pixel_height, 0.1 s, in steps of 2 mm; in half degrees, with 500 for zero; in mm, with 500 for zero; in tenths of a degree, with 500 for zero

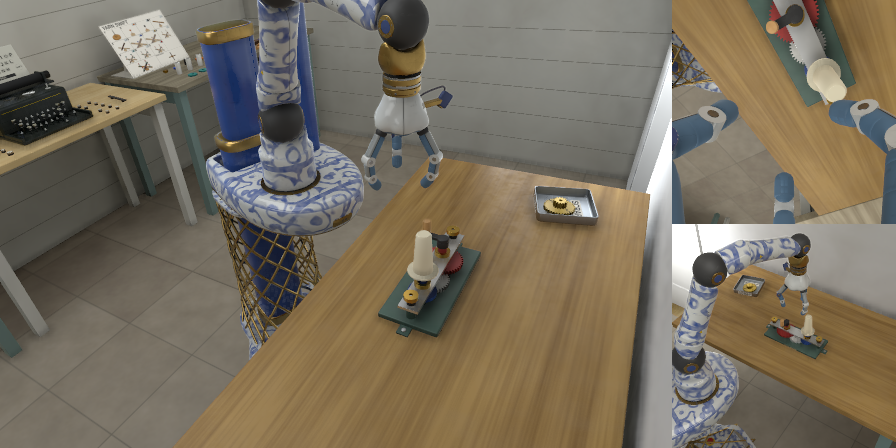R 78 404 726, -3 100 1, -1 1 -100, 80, tips 0 -48 146, 41 24 146, -41 24 147. Base. Camera 1504, -5 57 82, 100 8 0

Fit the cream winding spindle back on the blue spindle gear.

R397172551501500500501t500500500i500500500m500500500 B500500500
